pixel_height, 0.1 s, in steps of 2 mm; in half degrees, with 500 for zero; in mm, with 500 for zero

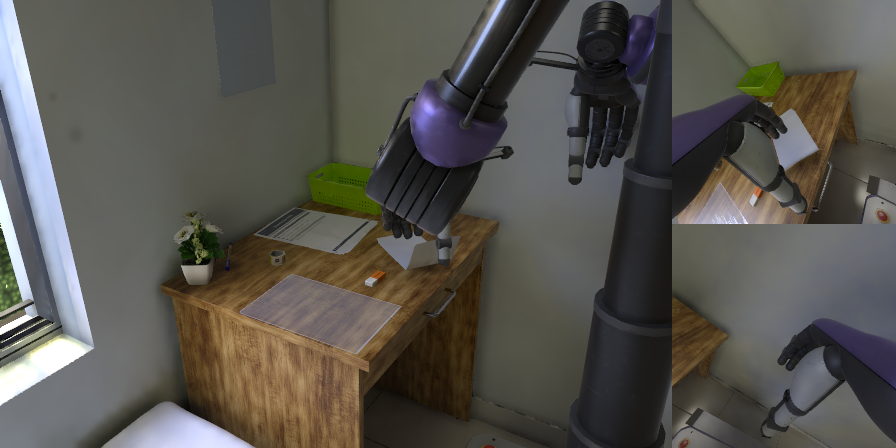R 546 429 1271, 0 100 0, 52 0 86, 118, tips 16 -21 214, 37 123 219, 7 123 219, -22 124 213, -48 128 191. L 208 624 1286, 3 100 -1, 33 -2 -95, 145, tips 16 21 214, 37 -150 219, 7 -150 219, -22 -151 213, -48 -155 191. Camera 1445, -1 41 91, 100 2 0

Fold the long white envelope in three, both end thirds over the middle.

R579160508500500500500t500500500i500501500m500500500l500500500 L423238406487498496501t500500500i500500500m500500501r500500500l500500500
